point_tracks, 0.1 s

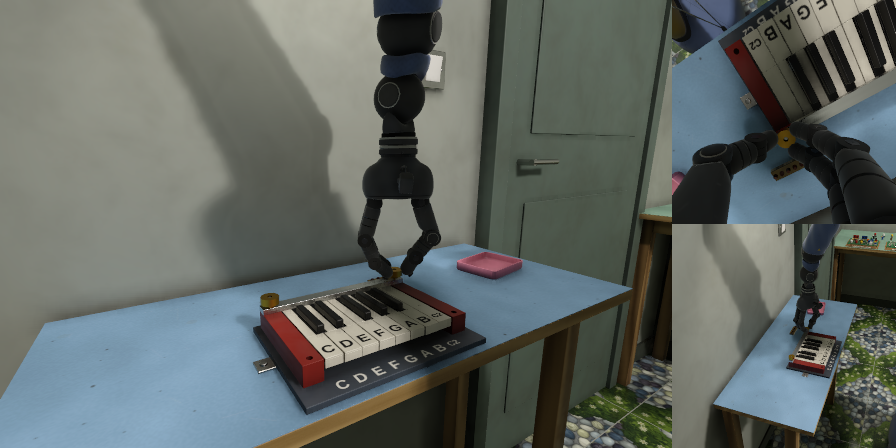R 100 66 576, 2 98 20, -100 0 8, 13, tips 0 -19 176, 15 16 178, -15 16 178. Base. Camera 1047, -1 -98 -20
0: (396.4, 191.1, 0.552)
1: (404.9, 262.7, 0.575)
2: (385.0, 262.5, 0.578)
3: (0.000, -0.019, 0.176)
4: (0.015, 0.016, 0.178)
5: (-0.015, 0.016, 0.178)
base: (0.000, 0.000, 0.000)

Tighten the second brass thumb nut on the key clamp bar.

0: (396.5, 190.8, 0.551)
1: (406.3, 263.4, 0.570)
2: (384.4, 261.7, 0.581)
3: (0.000, -0.022, 0.176)
4: (0.015, 0.018, 0.178)
5: (-0.015, 0.018, 0.178)
